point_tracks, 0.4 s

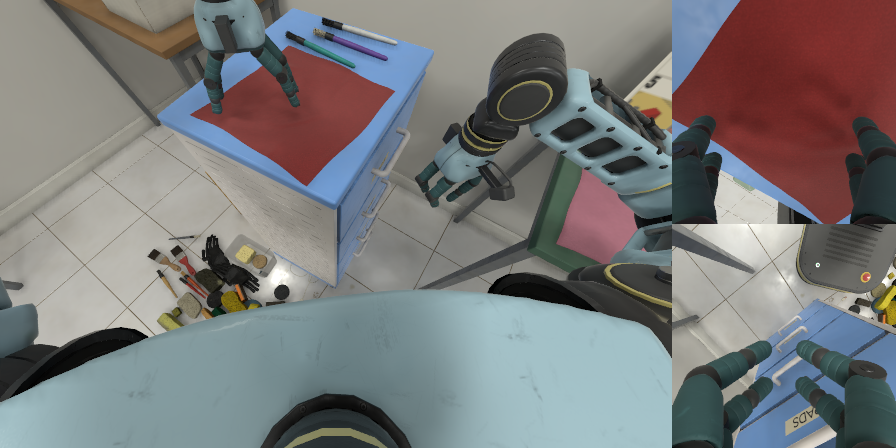R 205 -64 447, 0 41 91, -94 32 -15, 20, tips 19 -18 131, 19 18 131, -19 18 131, -19 -18 131. L -140 -223 389, 0 42 91, 99 -12 6, 112, tips 19 66 131, 19 -66 131, -19 -66 131, -19 66 131. Base. Head -7 65. Camera 1251, 0 -42 -91
0: (471.7, 147.5, 0.337)
1: (446.6, 187.9, 0.450)
2: (429.3, 193.8, 0.444)
3: (0.019, -0.018, 0.131)
4: (0.019, 0.018, 0.131)
5: (-0.019, 0.018, 0.131)
6: (-0.019, -0.018, 0.131)
10: (223.4, 4.4, 0.280)
11: (292.6, 91.3, 0.393)
12: (215.9, 97.9, 0.385)
13: (0.019, 0.066, 0.131)
14: (0.019, -0.066, 0.131)
15: (-0.019, -0.066, 0.131)
16: (-0.019, 0.066, 0.131)
base: (0.000, 0.000, 0.000)
head: (-0.130, 1.140)

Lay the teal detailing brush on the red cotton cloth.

0: (483.8, 96.1, 0.262)
1: (450.1, 159.6, 0.375)
2: (429.1, 167.4, 0.368)
3: (0.019, -0.019, 0.130)
4: (0.019, 0.019, 0.131)
5: (-0.019, 0.019, 0.131)
6: (-0.019, -0.019, 0.131)
10: (223.1, 4.7, 0.280)
11: (292.5, 91.3, 0.393)
12: (215.9, 98.0, 0.386)
